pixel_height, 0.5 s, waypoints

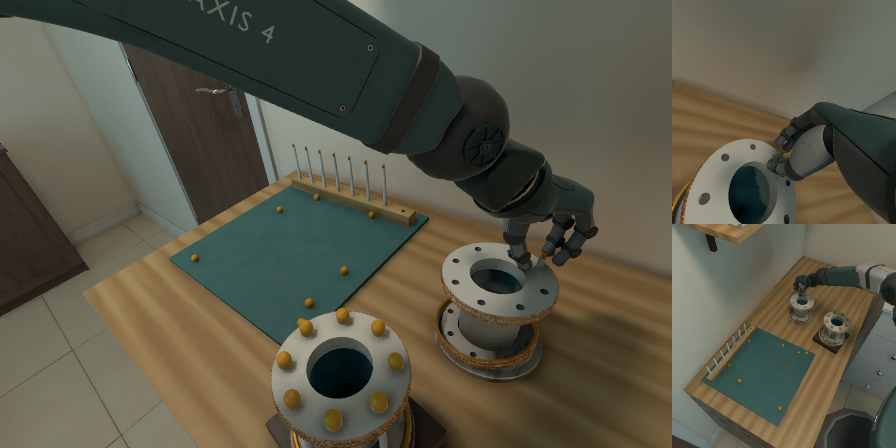R 206 289 310, 12 99 7, 96 -13 25, 21, tips 15 29 124, 21 64 125, 4 64 125. Base. Camera 425, -7 57 82, 99 13 0

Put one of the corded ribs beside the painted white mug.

R538252138500500500501t500500500i500500500m500499500 B500500500
